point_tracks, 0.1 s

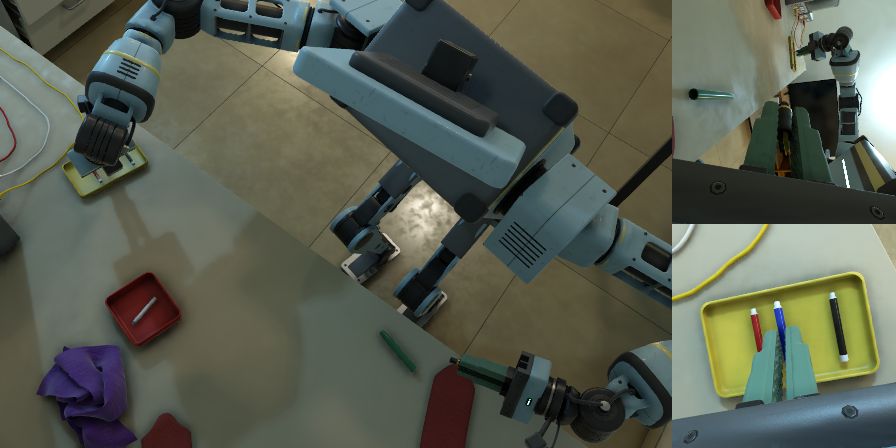R -462 -130 1255, -34 5 94, 79 -53 31, 5. L 215 234 1042, -91 -31 26, 9 -79 -61, 12. Base. Camera 1142, 8 -44 -89
0: (100.9, 147.7, 1.143)
1: (95.7, 160.8, 1.251)
2: (107.2, 154.4, 1.259)
10: (538.8, 392.9, 1.010)
11: (468.0, 358.8, 1.032)
12: (463.8, 371.3, 1.051)
base: (0.000, 0.000, 0.000)

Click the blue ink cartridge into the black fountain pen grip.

0: (106.9, 147.5, 1.121)
1: (104.9, 163.0, 1.232)
2: (113.3, 156.5, 1.238)
10: (539.0, 392.7, 1.010)
11: (467.4, 360.9, 1.035)
12: (464.7, 368.9, 1.048)
